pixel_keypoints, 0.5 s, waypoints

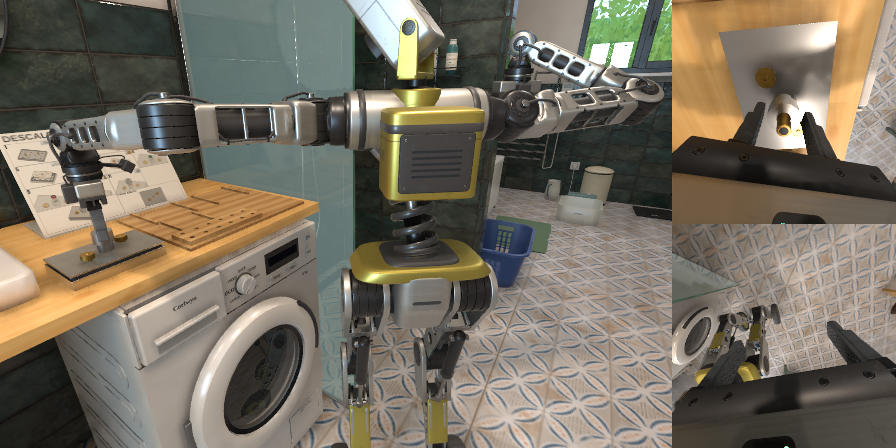R 487 -270 988, 2 93 37, 100 -4 5, 110. L -519 17 780, 2 93 37, 61 28 -74, 50. Base. Camera 1257, -2 -93 -37

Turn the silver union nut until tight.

R679286500 L252435503282513535251513471 B500500500
